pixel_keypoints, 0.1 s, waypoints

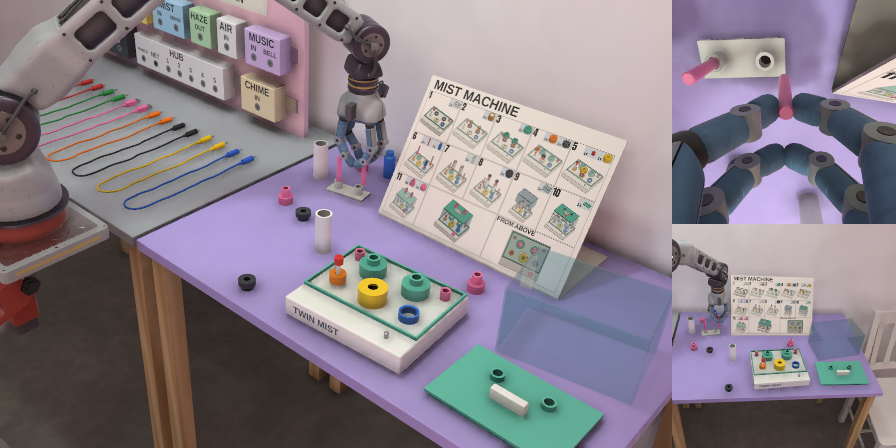R 48 -134 1661, -3 85 53, 85 30 -44, 5, tips 18 -9 147, 18 12 146, -18 6 145, -18 -6 145. Base. Camera 1634, 3 -85 -53

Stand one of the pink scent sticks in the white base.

R539341459531423460540427461t500505499i500492498m500497499r500504499 B500501500
